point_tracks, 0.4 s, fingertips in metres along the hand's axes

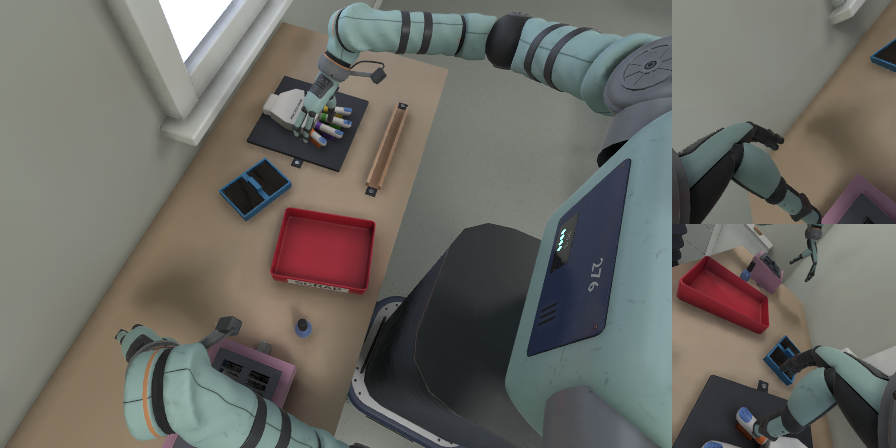R -40 -208 781, -7 43 90, -70 62 -35, 68, tips 13 0 104, 20 79 107, 6 82 105. L -243 182 525, -4 43 90, 90 42 -16, 81, tips 13 10 103, 18 -89 104, 3 -90 105. Base. Camera 1513, 5 -43 -90
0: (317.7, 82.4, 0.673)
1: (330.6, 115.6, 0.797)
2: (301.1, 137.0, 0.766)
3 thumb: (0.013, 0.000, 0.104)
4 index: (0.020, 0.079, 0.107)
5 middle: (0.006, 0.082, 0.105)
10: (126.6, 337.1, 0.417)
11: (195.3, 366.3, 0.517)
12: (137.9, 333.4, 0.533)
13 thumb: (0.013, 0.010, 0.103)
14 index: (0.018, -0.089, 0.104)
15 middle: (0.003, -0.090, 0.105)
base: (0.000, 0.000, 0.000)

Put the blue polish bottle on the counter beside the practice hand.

0: (314.7, 104.6, 0.620)
1: (324.1, 141.3, 0.737)
2: (303.4, 155.3, 0.719)
3 thumb: (0.013, 0.018, 0.104)
4 index: (0.020, 0.064, 0.106)
5 middle: (0.006, 0.063, 0.105)
10: (126.5, 337.4, 0.417)
11: (195.3, 366.5, 0.517)
12: (137.9, 333.6, 0.533)
